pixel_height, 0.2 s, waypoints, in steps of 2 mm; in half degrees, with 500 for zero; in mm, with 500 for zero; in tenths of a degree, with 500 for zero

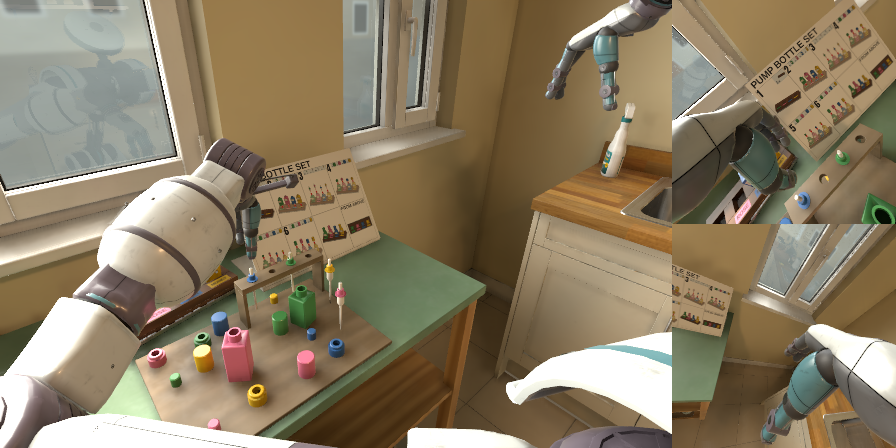R 499 136 815, 0 100 0, -24 0 97, 119, tips 21 -14 152, 30 130 154, 6 130 155. L -202 427 734, -2 100 5, 38 5 -93, 44, tips 21 -26 154, 34 -90 155, 9 -90 154. Base. Camera 1455, -1 46 89, 100 2 0

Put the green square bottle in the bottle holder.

R580095660500500500500 L266247514499467500501t500500500i500500500 B500500500
